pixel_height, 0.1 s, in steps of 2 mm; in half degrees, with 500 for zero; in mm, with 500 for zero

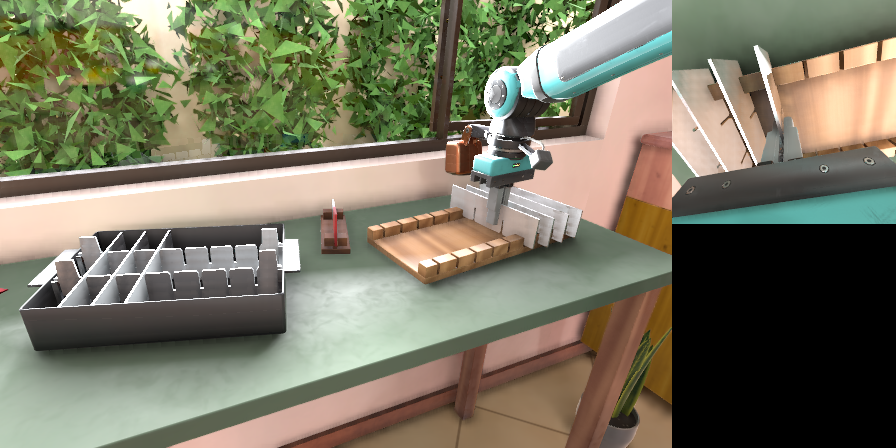R 301 299 703, 0 100 0, -88 0 -47, 2. Camera 1103, 0 41 91, 100 0 0

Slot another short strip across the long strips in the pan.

R498191427500500500498
